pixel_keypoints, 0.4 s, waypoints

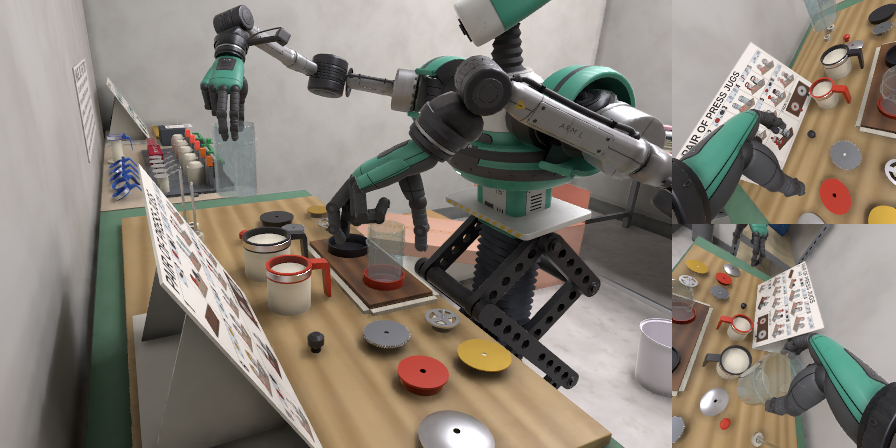R -197 -186 950, -2 93 36, -3 36 -93, 75, tips 15 4 125, 24 93 126, 6 94 125, -10 42 56, -22 42 51. L 58 16 630, -1 93 36, 96 11 -27, 89, tips 15 5 124, 24 -99 125, 6 -99 125, -10 -40 66, -22 -39 60. Base. Camera 466, 1 -93 -36

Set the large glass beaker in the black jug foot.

R472274519466363508479374530t503546491i498476499m500475496r500500500l501499500 L548380501583525501506511500t500500500i500500500m500500500r500500499l501500499 B500500500
